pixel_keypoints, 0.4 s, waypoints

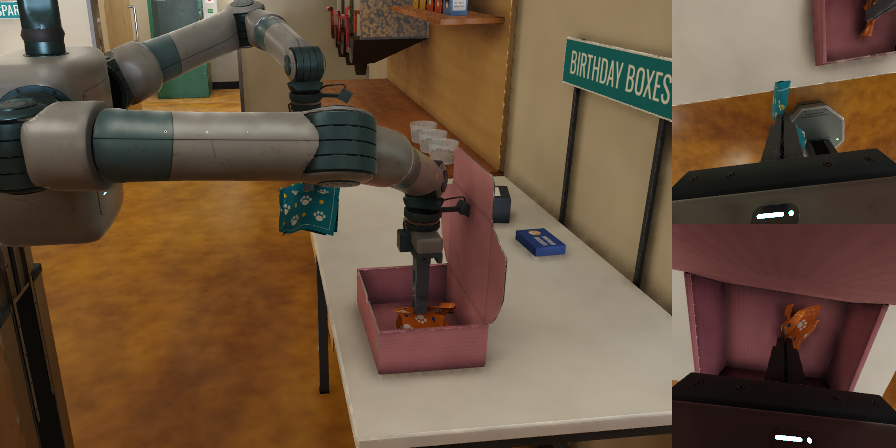R 163 160 1282, 1 93 36, 11 35 -93, 3. L -60 -86 1442, 1 93 36, 11 36 -93, 2. Base. Camera 1474, -1 -93 -36

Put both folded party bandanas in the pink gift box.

R579551537576627539579638532 L470360500472443498471436502 B500500500
